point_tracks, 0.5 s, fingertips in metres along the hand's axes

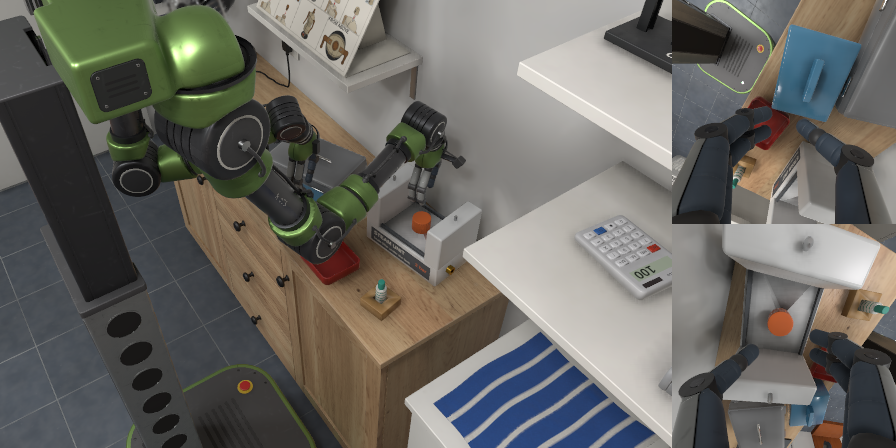R 211 -80 1534, -3 75 66, -49 56 -67, 55, tips 0 -37 145, 12 36 147, -12 36 147. L -79 -102 1585, -2 75 66, 46 -58 67, 27, tips 0 23 146, 12 -22 147, -12 -21 147. Base. Camera 1232, -2 -70 -71
0: (429.8, 147.5, 1.455)
1: (429.8, 181.2, 1.559)
2: (417.1, 197.8, 1.509)
3 thumb: (0.000, -0.037, 0.145)
4 index: (0.012, 0.036, 0.147)
5 middle: (-0.012, 0.036, 0.147)
10: (302.2, 140.8, 1.505)
11: (307.8, 176.3, 1.600)
12: (298.3, 186.6, 1.569)
13 thumb: (0.000, 0.023, 0.146)
14 index: (0.012, -0.022, 0.147)
15 middle: (-0.012, -0.021, 0.147)
base: (0.000, 0.000, 0.000)

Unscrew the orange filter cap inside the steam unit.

0: (427.3, 173.8, 1.510)
1: (427.9, 204.9, 1.613)
2: (415.3, 221.6, 1.563)
3 thumb: (0.000, -0.038, 0.145)
10: (302.6, 140.7, 1.506)
11: (308.1, 176.3, 1.601)
12: (298.6, 186.5, 1.570)
14 index: (0.012, -0.021, 0.147)
15 middle: (-0.012, -0.022, 0.147)
